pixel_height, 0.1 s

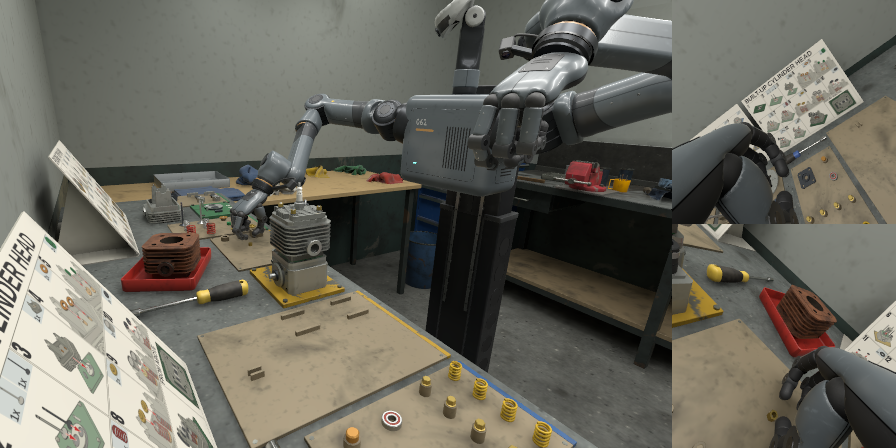R -235 356 994, 1 100 0, -72 1 -70, 8, tips 17 29 108, 25 64 109, 6 44 75, -13 40 67. L 203 61 441, 0 100 0, 77 0 64, 6, tips 17 -30 108, 25 -62 109, 6 -44 75, -13 -40 66. Base. Camera 379, 1 29 96, 100 -4 0

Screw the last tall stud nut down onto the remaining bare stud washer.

R248239017500500500500t500500500i500500500m500500499r500500500 L503169318500500500499t500500500i500501500m500501500r500500499 B500500500
